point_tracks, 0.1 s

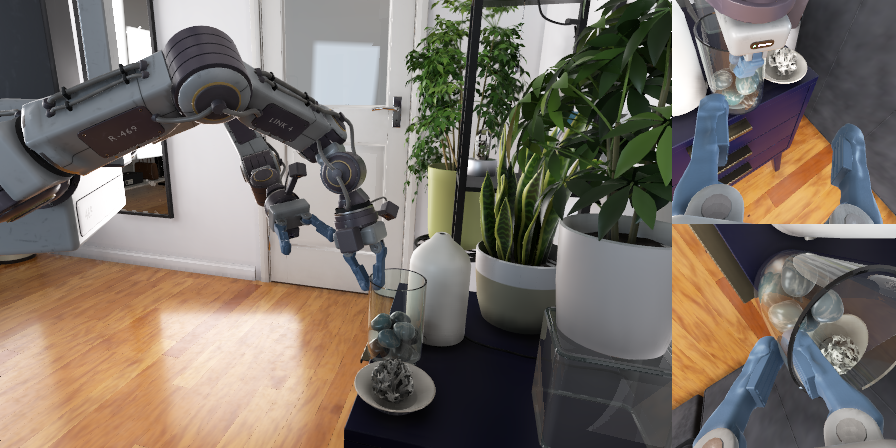R 57 91 663, 25 96 11, 84 -16 -52, 3. L -47 27 718, 51 56 -66, -86 23 -46, 72. Base. Camera 1023, 1 -96 -27
0: (352.2, 207.6, 0.649)
1: (364.7, 281.2, 0.669)
2: (377.3, 279.9, 0.657)
10: (278.5, 201.9, 0.796)
11: (283.2, 245.7, 0.697)
12: (330.6, 232.4, 0.739)
base: (0.000, 0.000, 0.000)

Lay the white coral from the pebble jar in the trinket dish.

0: (352.4, 197.2, 0.645)
1: (365.7, 271.5, 0.664)
2: (376.9, 270.2, 0.653)
10: (278.5, 201.9, 0.797)
11: (283.1, 245.7, 0.697)
12: (330.6, 232.4, 0.739)
